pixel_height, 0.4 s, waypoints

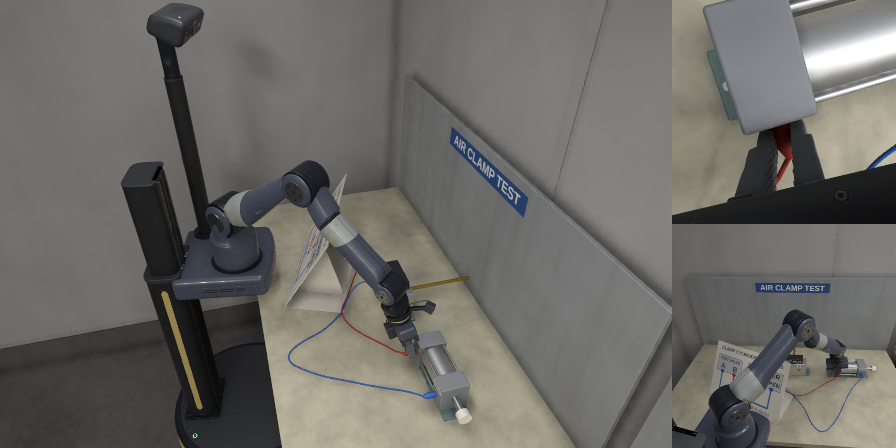R 176 1062 892, 27 96 -10, 24 -16 -96, 14. Base. Camera 1119, -1 58 82, 100 3 0

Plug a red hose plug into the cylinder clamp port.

R409350058500500501517 B500500499
